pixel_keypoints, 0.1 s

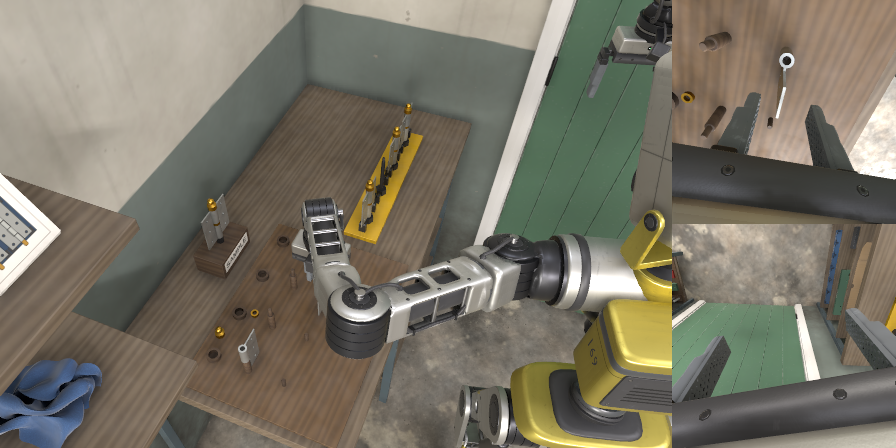R 550 -252 1015, 0 65 76, -99 -8 7, 110. L -30 118 1149, 0 65 76, 93 28 -24, 44. Base. Camera 1082, 0 -65 -76

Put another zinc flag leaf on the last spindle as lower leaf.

R814216500 L484531503499589503472575503
